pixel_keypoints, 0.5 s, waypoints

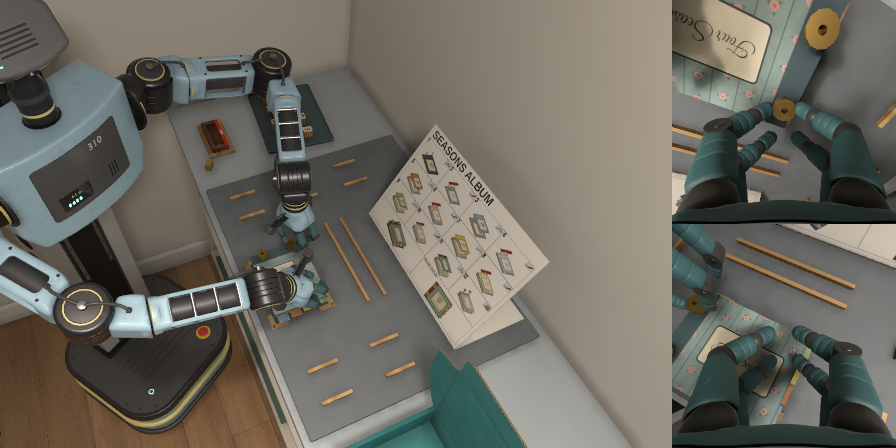R -55 140 1227, 36 8 93, 79 50 -35, 17, tips 19 -16 131, 19 17 131, -19 17 132, -19 -16 132. L -96 37 1318, -4 61 79, -73 -56 40, 20, tips 19 18 131, 19 -18 131, -19 -16 130, -19 16 130. Base. Camera 1132, 4 -61 -79

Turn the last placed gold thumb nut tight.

R451595504467585505482601503t500500500i500500500m500500499r500494501 L461477497460518496463530498t500491497i500510497m500506497r500494497 B499500500
